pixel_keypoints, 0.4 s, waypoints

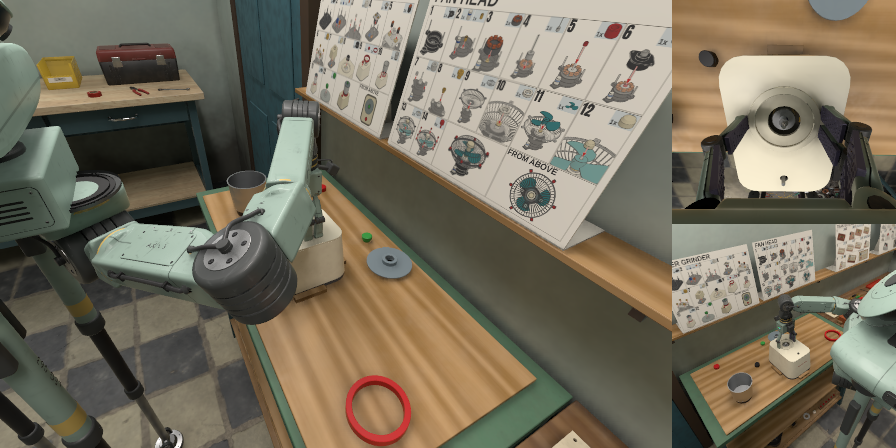R -76 -3 790, -4 81 59, 48 53 -70, 88. Base. Camera 615, 3 -81 -58

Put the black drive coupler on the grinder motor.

R466428500457476506478517492 B500500500
